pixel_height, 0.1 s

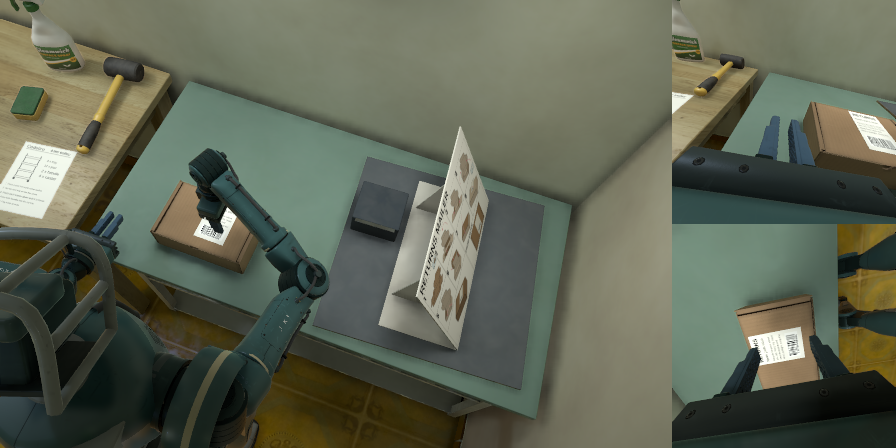R -212 1066 533, 1 100 0, -31 0 -95, 69. L -496 1129 548, 29 25 92, 95 2 -31, 14. Base. Camera 1262, 4 90 43, 100 -5 0

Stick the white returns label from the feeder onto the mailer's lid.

R226215201499500500500 L113218132500500500500 B500500500
